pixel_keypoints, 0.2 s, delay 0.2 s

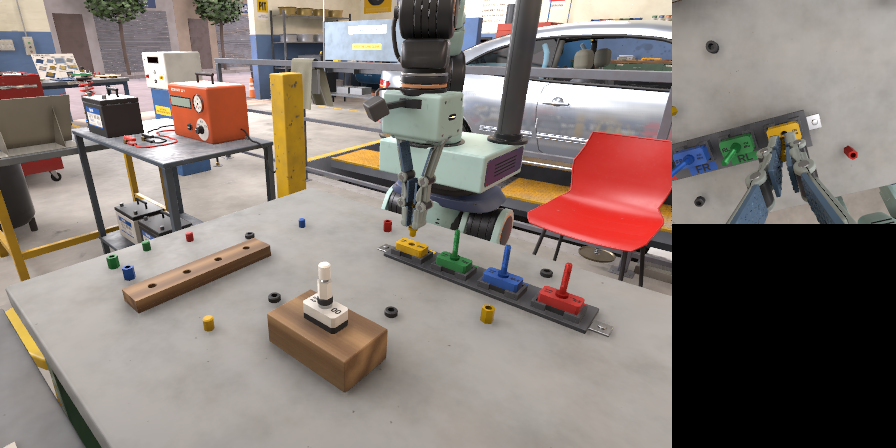R 121 -16 650, 1 92 40, -73 -27 63, 6. Base. Camera 1201, -1 -92 -39

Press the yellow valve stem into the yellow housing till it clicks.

R582377507582494509570489503 B500500500
